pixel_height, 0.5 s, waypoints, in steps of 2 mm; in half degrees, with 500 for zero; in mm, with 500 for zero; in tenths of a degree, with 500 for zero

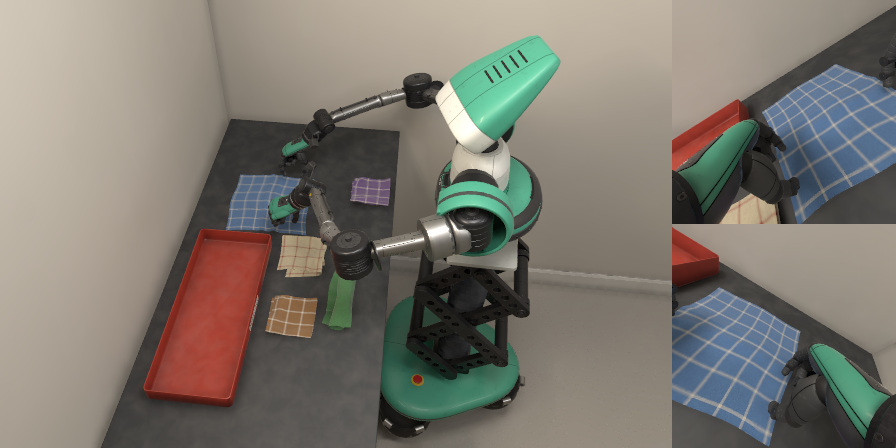R -147 1341 1466, -1 98 -18, -99 1 12, 27, tips 15 17 124, 15 76 125, 6 43 74, -10 40 66, -21 39 60. L -164 1340 1252, 4 99 16, 99 -2 -12, 28, tips 15 -17 124, 15 -76 125, 6 -44 74, -10 -40 66, -22 -39 60. Base. Camera 2229, 0 74 68, 100 0 0

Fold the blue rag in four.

R274167453500500500501t500500500i500501500m500500500r500500500l500500500 L263213454500500500501t500500500i500500500m500500500r500499500l501500500 B500500500
